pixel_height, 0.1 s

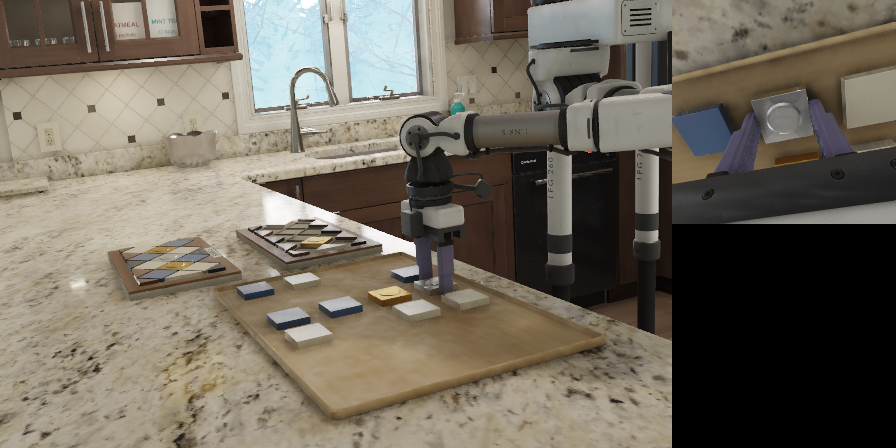R 126 327 1063, 0 100 0, 39 0 -92, 49. Base. Camera 348, -2 21 98, 100 9 0

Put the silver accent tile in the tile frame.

R434275026500500500494
